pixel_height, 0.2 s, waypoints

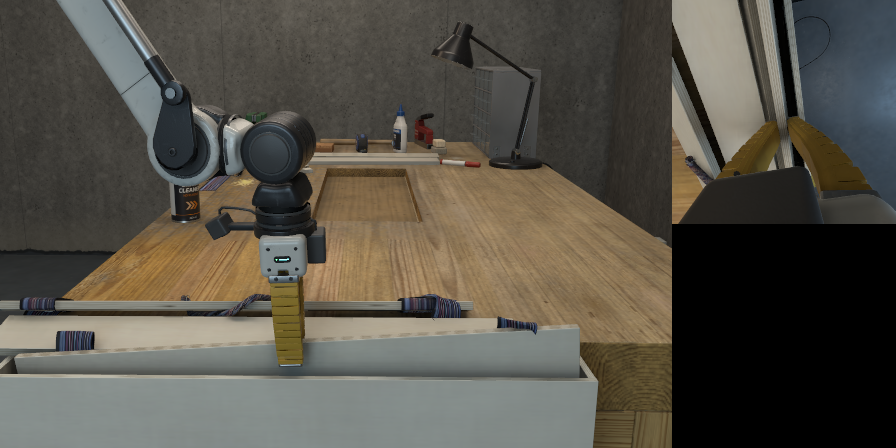R -55 367 796, 3 100 7, -1 7 -100, 9. Camera 478, 0 24 97, 100 0 0

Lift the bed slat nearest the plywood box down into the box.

R291359106496500500495
